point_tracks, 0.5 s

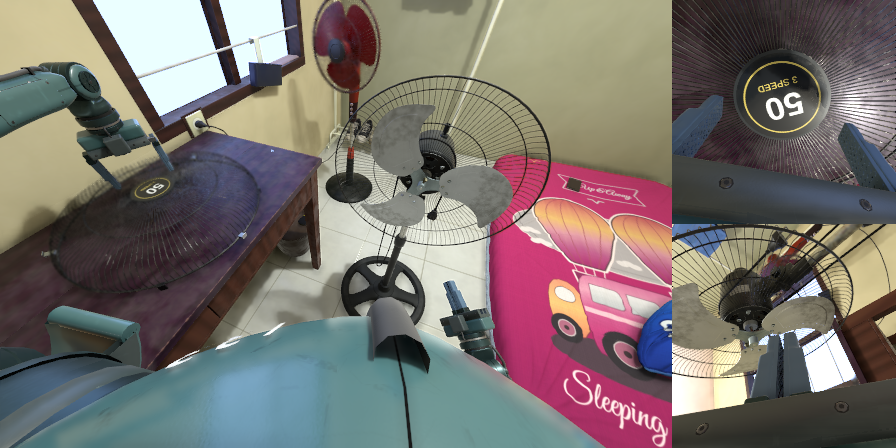R 316 171 629, -18 -86 49, -50 50 70, 3. L -493 -127 581, 1 66 75, 79 -47 40, 110. Base. Head 11 49. Camera 1246, 0 -66 -75
0: (469.2, 332.0, 0.571)
1: (452.5, 283.6, 0.621)
2: (445.5, 286.1, 0.637)
10: (106.4, 127.4, 0.491)
11: (169.6, 164.0, 0.607)
12: (112.3, 183.2, 0.555)
base: (0.000, 0.000, 0.000)
head: (0.200, 0.850)

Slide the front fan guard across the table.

0: (469.2, 332.0, 0.570)
1: (453.1, 283.3, 0.619)
2: (445.0, 286.3, 0.638)
10: (114.5, 139.6, 0.513)
11: (174.0, 172.7, 0.629)
12: (119.2, 191.9, 0.577)
head: (0.201, 0.847)
